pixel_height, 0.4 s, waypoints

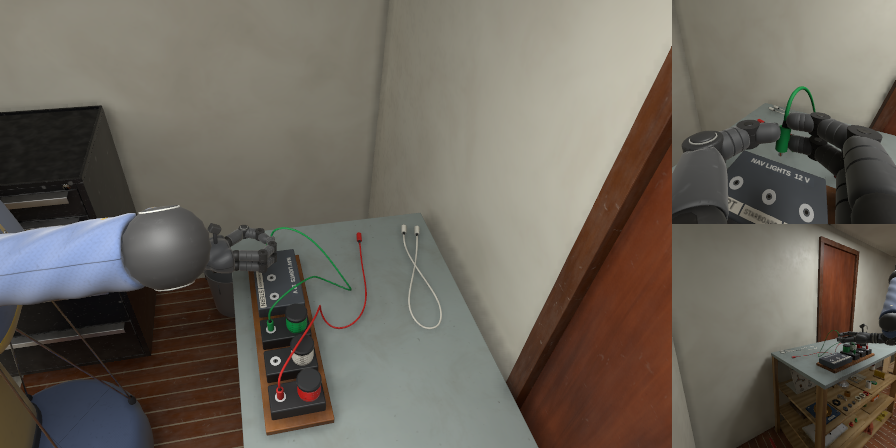R -134 864 882, 88 12 46, 47 -8 -88, 6, tips 0 -15 157, 15 12 159, -15 15 160. Base. Camera 1056, 2 67 74, 100 -3 0

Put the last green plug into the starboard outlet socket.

R269257135506495489494t500514492i500488494m500486493 B500500500
